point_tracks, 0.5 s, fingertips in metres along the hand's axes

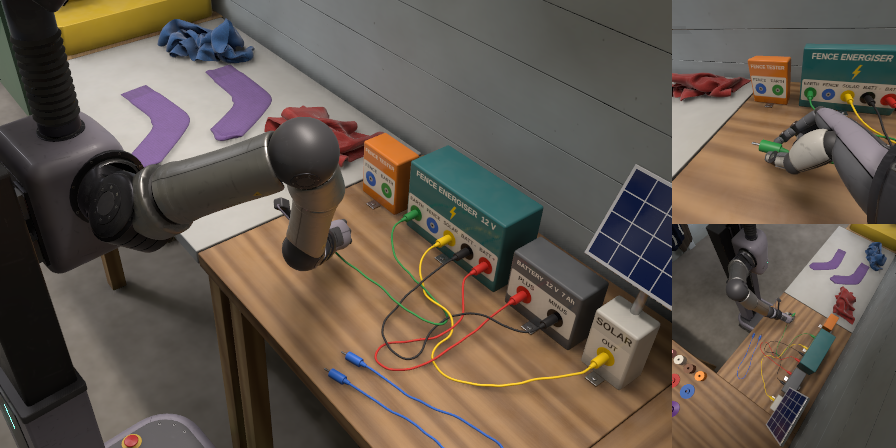R -27 19 1415, -33 9 94, 90 -28 34, 6, tips 13 24 105, 14 47 105, 6 37 54, -9 34 49. Base. Camera 974, 0 -78 -63
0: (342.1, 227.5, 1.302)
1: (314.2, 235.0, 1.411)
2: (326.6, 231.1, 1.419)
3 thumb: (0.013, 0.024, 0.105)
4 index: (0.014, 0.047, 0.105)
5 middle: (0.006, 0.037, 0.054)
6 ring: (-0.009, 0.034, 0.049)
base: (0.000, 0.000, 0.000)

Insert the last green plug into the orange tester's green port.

0: (327.1, 212.2, 1.321)
1: (328.8, 215.9, 1.441)
2: (339.2, 216.8, 1.439)
3 thumb: (0.015, 0.038, 0.101)
4 index: (0.016, 0.035, 0.101)
5 middle: (0.006, 0.037, 0.053)
6 ring: (-0.009, 0.036, 0.046)
